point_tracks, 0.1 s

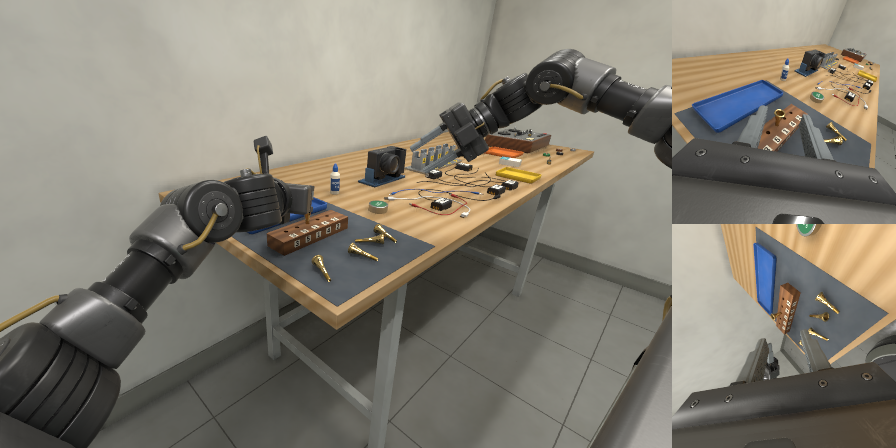R 187 -144 750, -81 49 33, 57 79 23, 46. L -80 -62 692, 18 -15 97, 98 11 -17, 46. Camera 373, 3 -91 -42
0: (473.5, 124.3, 0.711)
1: (413.5, 143.9, 0.742)
2: (429.1, 169.1, 0.757)
10: (273.5, 196.9, 0.575)
11: (310.9, 193.7, 0.686)
12: (279.2, 190.5, 0.697)

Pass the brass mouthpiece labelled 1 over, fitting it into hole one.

done
